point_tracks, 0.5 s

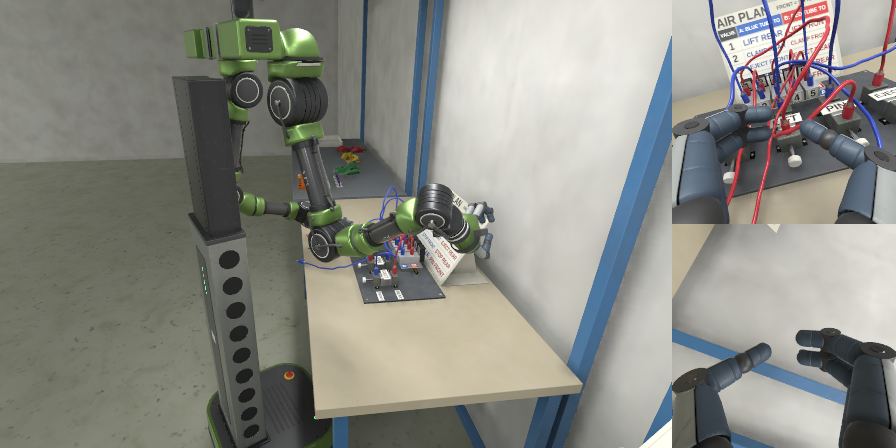R 379 9 938, 74 -12 67, -15 -99 0, 24, tips 0 -21 130, 12 20 130, -12 20 131. L 76 36 1596, 98 18 9, -5 66 -75, 27, tips 0 24 129, 12 -19 131, -12 -20 131. Base. Camera 804, 0 -91 -40
0: (463.8, 233.0, 0.859)
1: (490.1, 235.4, 0.939)
2: (487.4, 217.7, 0.938)
3: (0.000, -0.021, 0.130)
4: (0.012, 0.020, 0.130)
5: (-0.012, 0.020, 0.131)
10: (325.0, 226.5, 1.586)
11: (353.1, 235.4, 1.579)
12: (353.2, 227.8, 1.614)
13: (0.000, 0.024, 0.129)
14: (0.012, -0.019, 0.131)
15: (-0.012, -0.020, 0.131)
base: (0.000, 0.000, 0.000)

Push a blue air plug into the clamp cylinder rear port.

0: (463.5, 233.1, 0.858)
1: (489.9, 235.4, 0.938)
2: (487.2, 217.7, 0.938)
3: (0.000, -0.022, 0.129)
5: (-0.012, 0.020, 0.130)
10: (307.6, 208.9, 1.522)
11: (332.2, 226.9, 1.528)
12: (333.9, 220.6, 1.563)
13: (0.000, 0.021, 0.129)
14: (0.012, -0.020, 0.131)
